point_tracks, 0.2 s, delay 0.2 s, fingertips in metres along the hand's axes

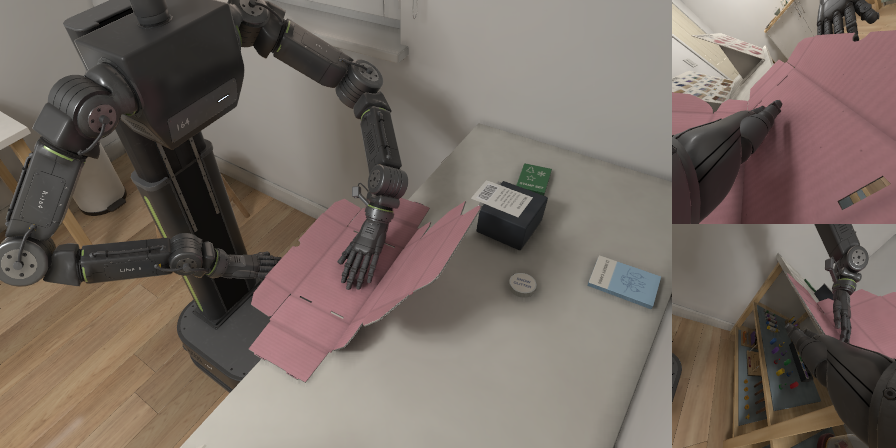R -190 137 1176, 23 66 71, 93 -36 3, 25, tips 47 87 63, 22 120 82, 4 129 85, -15 122 82, -33 103 72. L 66 94 1142, 6 76 65, 50 -59 64, 22, tips 46 -87 62, 24 -117 85, 5 -128 87, -14 -118 86, -33 -103 71. Base. Camera 1665, -9 -70 -71
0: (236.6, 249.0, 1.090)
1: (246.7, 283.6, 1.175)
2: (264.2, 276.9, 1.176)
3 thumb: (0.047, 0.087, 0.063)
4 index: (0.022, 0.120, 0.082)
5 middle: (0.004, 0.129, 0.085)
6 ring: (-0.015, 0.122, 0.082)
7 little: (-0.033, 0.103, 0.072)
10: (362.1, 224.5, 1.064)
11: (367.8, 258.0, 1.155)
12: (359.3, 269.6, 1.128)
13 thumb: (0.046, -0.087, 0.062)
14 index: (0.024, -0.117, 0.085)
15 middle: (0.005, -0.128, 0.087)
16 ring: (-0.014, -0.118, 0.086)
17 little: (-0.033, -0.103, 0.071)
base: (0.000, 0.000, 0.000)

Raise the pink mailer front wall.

0: (237.1, 236.7, 1.048)
1: (247.5, 273.5, 1.134)
2: (265.6, 266.5, 1.135)
3 thumb: (0.047, 0.087, 0.062)
6 ring: (-0.015, 0.121, 0.082)
7 little: (-0.034, 0.104, 0.071)
10: (362.1, 230.4, 1.070)
11: (367.3, 262.2, 1.162)
12: (362.1, 270.3, 1.146)
13 thumb: (0.047, -0.087, 0.062)
14 index: (0.019, -0.113, 0.089)
15 middle: (0.000, -0.109, 0.102)
16 ring: (-0.017, -0.113, 0.090)
